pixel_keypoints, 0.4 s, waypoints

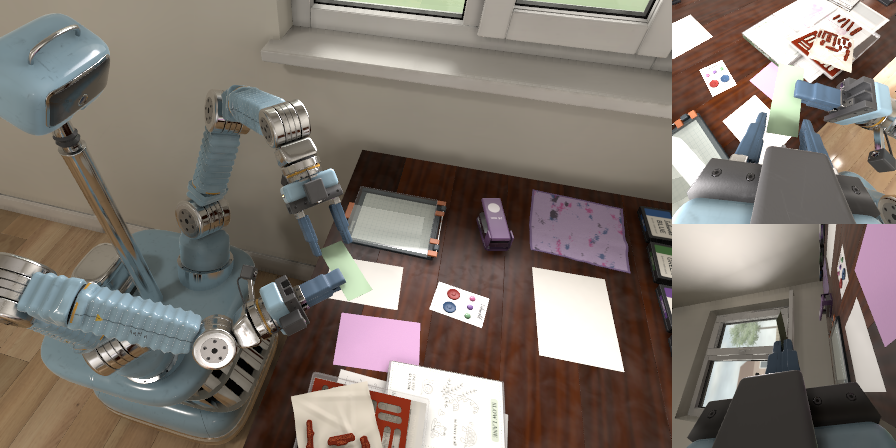R 2 95 763, 89 -44 11, 20 60 77, 2. L -9 34 799, 36 93 10, -90 37 -22, 48. Camera 1480, 0 -68 -73

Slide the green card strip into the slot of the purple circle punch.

R436631500499576497501588503 L470432500478537501509517499
